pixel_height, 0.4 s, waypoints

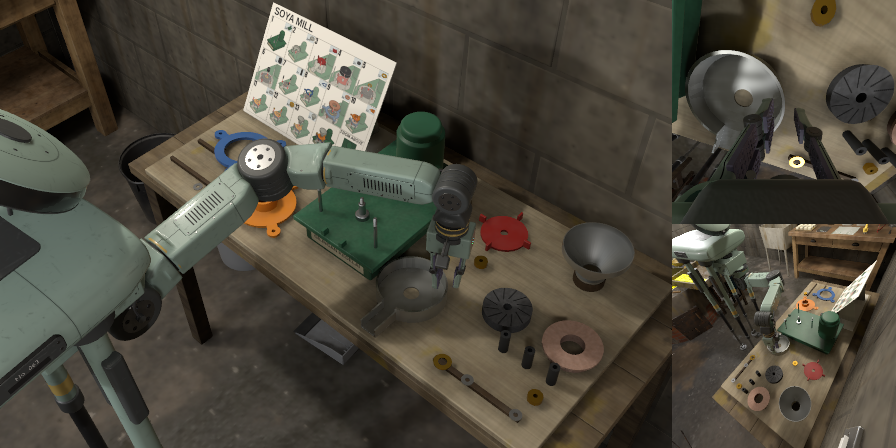R 167 1184 977, 0 100 0, 94 0 -33, 26. Base. Camera 1285, -4 72 69, 100 5 0

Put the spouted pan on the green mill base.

R444290055500501501500 B500500500
